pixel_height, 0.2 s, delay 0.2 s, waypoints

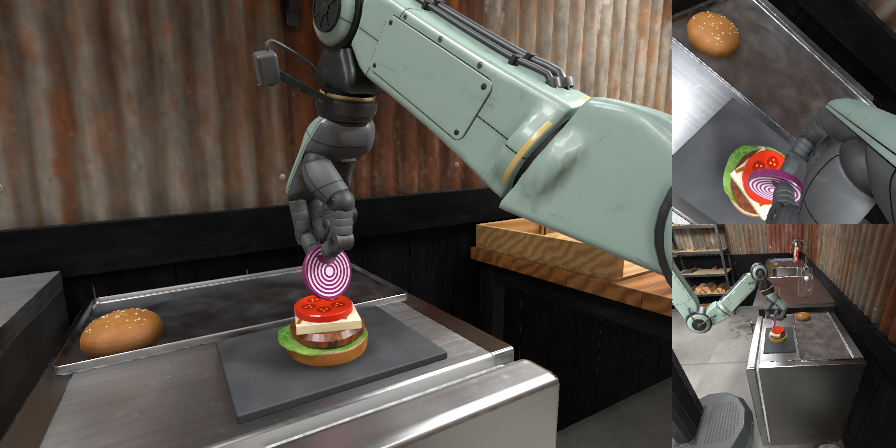R -14 114 423, 13 96 -26, -44 29 85, 0, tips 22 42 129, 25 67 130, 8 53 78, -13 51 69. Camera 240, -1 16 99, 100 4 0

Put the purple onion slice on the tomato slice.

R331274111499500499501t501503499i500501500m500499507r500498506
